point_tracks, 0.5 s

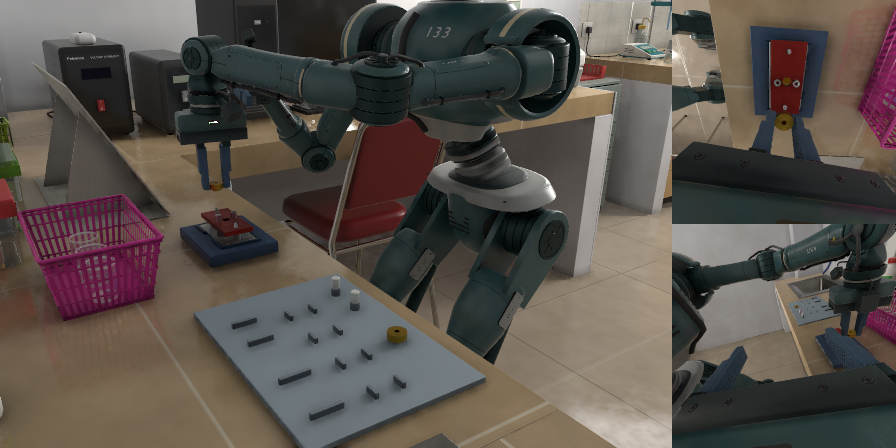R -114 -246 1217, 42 50 -76, -90 14 -41, 110. L -206 -74 1074, 1 93 36, -93 14 -34, 24. Base. Camera 421, -1 -93 -36
0: (256.8, 76.3, 1.308)
1: (307.4, 94.7, 1.244)
2: (244.5, 98.4, 1.191)
10: (209.1, 110.4, 1.031)
11: (201.8, 181.7, 1.066)
12: (227.3, 178.7, 1.081)
base: (0.000, 0.000, 0.000)

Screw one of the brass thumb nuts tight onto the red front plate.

0: (256.8, 76.3, 1.308)
1: (307.5, 94.7, 1.244)
2: (244.6, 98.4, 1.191)
10: (209.2, 116.3, 1.034)
11: (204.0, 187.0, 1.070)
12: (225.4, 184.4, 1.083)
